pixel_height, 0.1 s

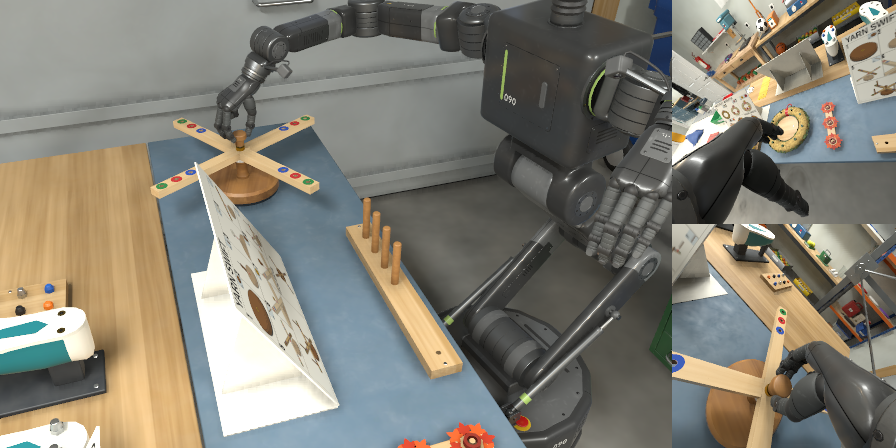R -232 698 1365, 0 100 1, -83 0 -56, 29, tips 14 24 125, 24 67 126, 6 69 125, -10 40 60, -21 39 54. L 362 468 652, 0 100 0, 70 0 71, 96, tips 15 12 123, 21 -106 124, 4 -106 125, -13 -107 122, -28 -104 102. Base. Camera 852, 0 58 82, 100 0 0

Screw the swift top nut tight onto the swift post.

R238133154499545500485t503513497i499494498m500493498r500500499l500500499 L618228385 B500500500
